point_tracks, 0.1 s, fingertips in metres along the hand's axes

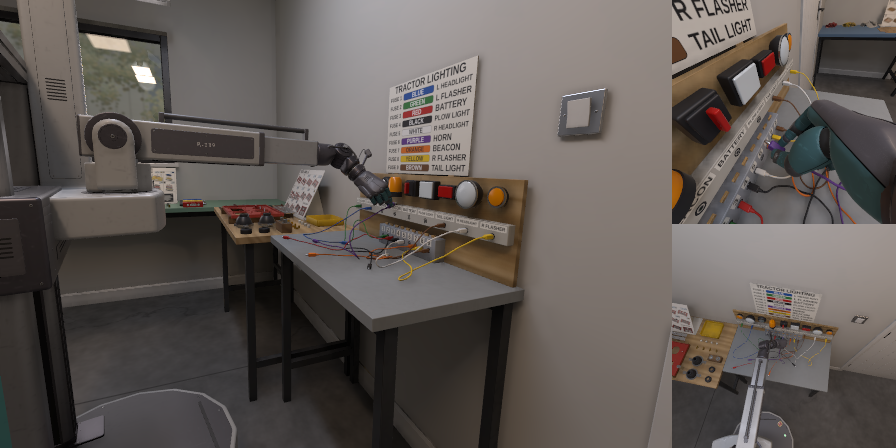R 178 -69 1131, 52 71 47, 43 25 -87, 0, tips 18 39 122, 16 59 122, 7 32 71, -8 29 64, -17 30 57. Base. Camera 1074, 2 -99 -17
0: (371.0, 175.0, 1.075)
1: (386.0, 202.0, 1.140)
2: (389.4, 203.2, 1.122)
3 thumb: (0.018, 0.039, 0.122)
4 index: (0.016, 0.059, 0.122)
5 middle: (0.007, 0.032, 0.071)
6 ring: (-0.008, 0.029, 0.064)
7 little: (-0.017, 0.030, 0.057)
base: (0.000, 0.000, 0.000)

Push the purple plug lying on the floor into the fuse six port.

0: (369.5, 192.1, 1.075)
1: (384.7, 217.9, 1.141)
2: (388.1, 219.4, 1.124)
3 thumb: (0.022, 0.061, 0.112)
4 index: (0.020, 0.039, 0.115)
5 middle: (0.007, 0.033, 0.069)
6 ring: (-0.008, 0.029, 0.063)
7 little: (-0.016, 0.031, 0.058)
base: (0.000, 0.000, -0.001)
